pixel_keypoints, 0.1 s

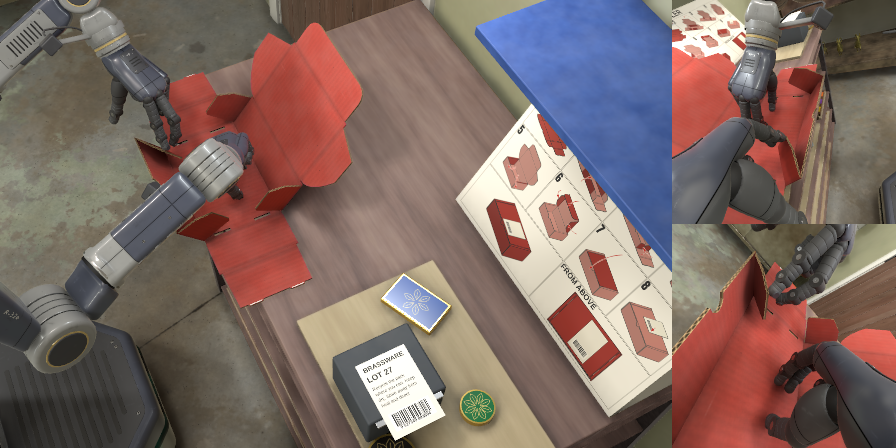R -170 -71 1350, 23 44 87, -28 -82 49, 32, tips 15 23 125, 24 71 126, 6 70 125, -10 40 66, -22 39 59. L -328 -159 1355, -8 75 66, -87 -37 32, 96, tips 15 12 123, 23 -104 125, 6 -106 125, -10 -40 66, -21 -39 59. Base. Camera 1878, 0 -54 -84

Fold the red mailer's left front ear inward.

R372387510401465507394425509t500500500i502509501m500500500r500500500l500500500 L285233497270314499323344495t500500501i501496498m500500501r500500500l500500500 B500500500
